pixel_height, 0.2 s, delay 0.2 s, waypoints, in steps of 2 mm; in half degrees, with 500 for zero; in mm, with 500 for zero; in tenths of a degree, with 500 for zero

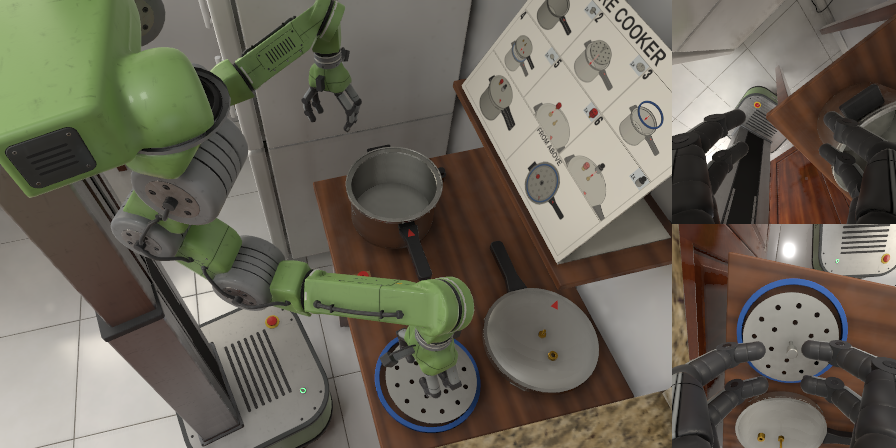R 114 981 357, 0 100 0, -42 0 91, 30, tips 18 -23 130, 18 23 130, -18 23 130, -18 -23 130. L -54 938 964, 2 99 -13, 89 -7 -46, 75, tips 18 46 147, 18 -45 147, -18 -45 147, -18 46 147. Base. Camera 1911, -4 82 57, 100 5 0

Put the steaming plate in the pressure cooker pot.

R423367466499500500501t500500500i500500500m500500500r500500500 L331116487500500500501t500500500i500499500m500499500r500500500 B529490531
